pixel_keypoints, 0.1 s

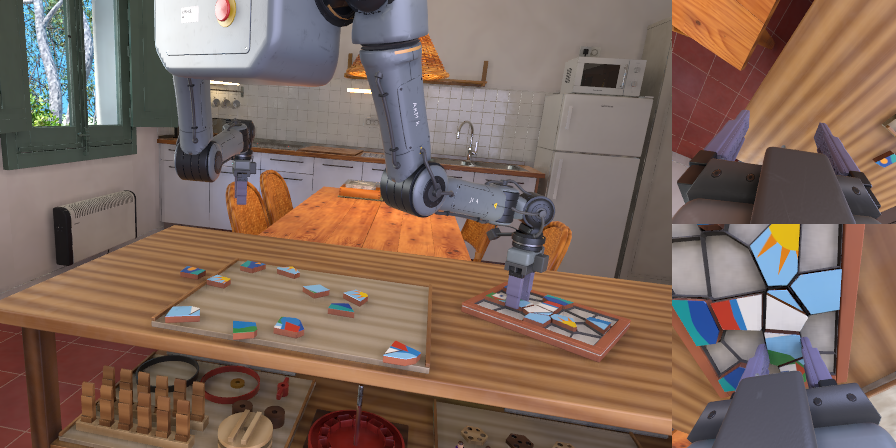R 413 171 1078, -8 97 23, -68 12 -73, 47. L -304 -84 1506, -7 97 23, 26 24 -93, 94. Base. Camera 423, 7 -97 -23

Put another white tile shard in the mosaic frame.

R688535500686604505672616495 L405403500 B500500500
